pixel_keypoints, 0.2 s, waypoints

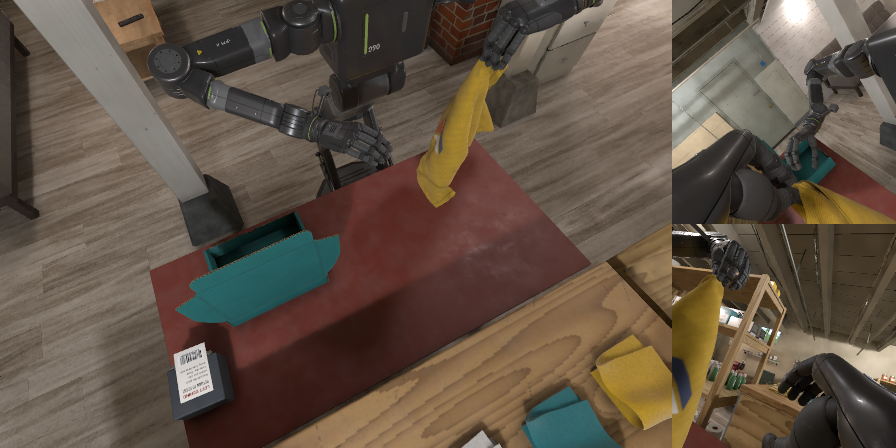R 102 -168 795, 81 48 33, 36 2 -93, 47, tips 16 16 124, 21 78 125, 4 78 126, -13 78 122, -28 80 109. L 304 -328 665, -29 52 80, 94 -2 35, 0, tips 18 -38 125, 22 -53 126, 7 -49 126, -13 -47 121, -27 -49 110. Base. Camera 932, -5 -48 -88

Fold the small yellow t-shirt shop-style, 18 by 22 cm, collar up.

R501348500536396496548388504t500500500i499500499r500500500l501500500 L699156502t501462480i497524489m498512493r500499500l500499500 B500500500
